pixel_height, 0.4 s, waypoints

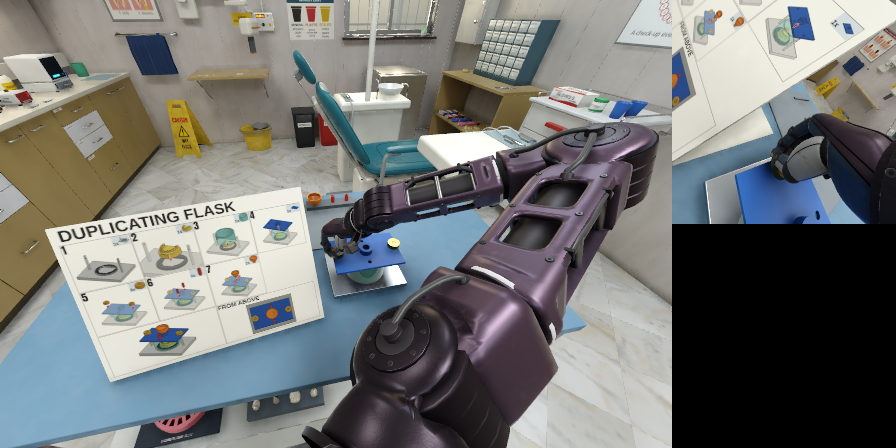R -2 433 388, -1 100 -1, -76 0 65, 0, tips 23 42 97, 20 48 104, 6 55 105, -9 36 47, -18 35 42. Base. Head -57 41. Camera 530, 0 66 75, 100 0 0

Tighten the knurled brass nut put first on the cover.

R336251096501520499500t493511495i498485495m498480493r500500500l500500500 B500500500
